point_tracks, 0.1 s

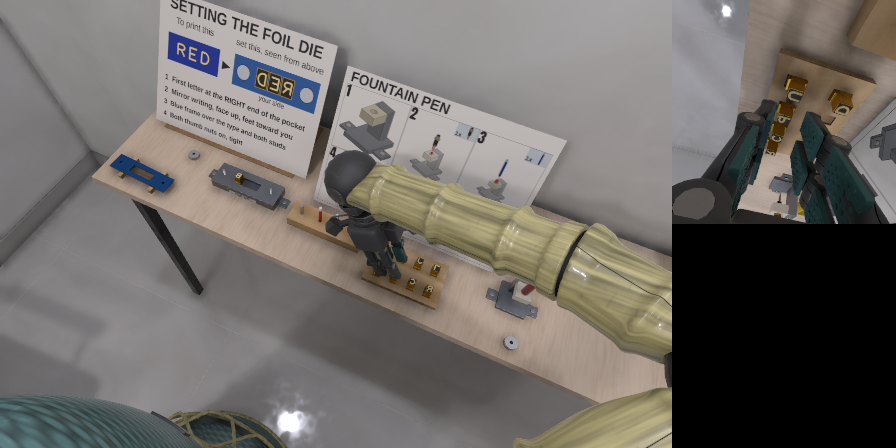R 104 73 807, 34 62 71, 40 -78 49, 26. Base. Camera 801, 5 -51 -86
0: (371.4, 222.2, 0.722)
1: (384.8, 270.8, 0.796)
2: (392.8, 251.1, 0.818)
base: (0.000, 0.000, 0.000)

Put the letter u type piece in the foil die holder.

0: (370.5, 225.1, 0.731)
1: (383.8, 272.8, 0.805)
2: (391.7, 253.3, 0.827)
